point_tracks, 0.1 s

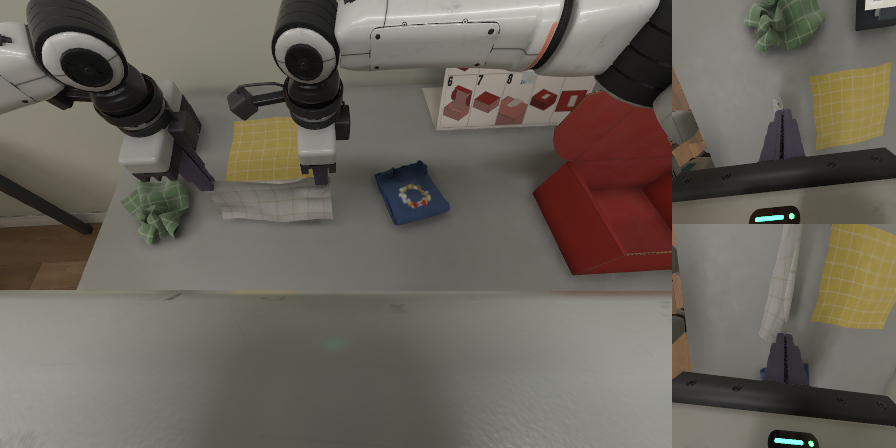R -28 -88 498, -1 34 94, -6 -94 34, 2. L -238 -76 491, -1 34 94, -6 -94 34, 2. Base. Head 0 62. Camera 566, 0 -47 -88
0: (316.2, 132.7, 0.385)
1: (320.3, 180.6, 0.494)
2: (319.9, 170.3, 0.502)
10: (166.1, 139.5, 0.379)
11: (204.9, 176.1, 0.495)
12: (203.6, 186.8, 0.488)
base: (0.000, 0.000, 0.000)
head: (0.002, 1.082)

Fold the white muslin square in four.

0: (316.9, 146.4, 0.377)
1: (320.9, 193.1, 0.485)
2: (320.4, 183.3, 0.492)
10: (163.7, 153.9, 0.371)
11: (203.5, 189.4, 0.486)
12: (202.1, 199.4, 0.479)
head: (0.001, 1.081)
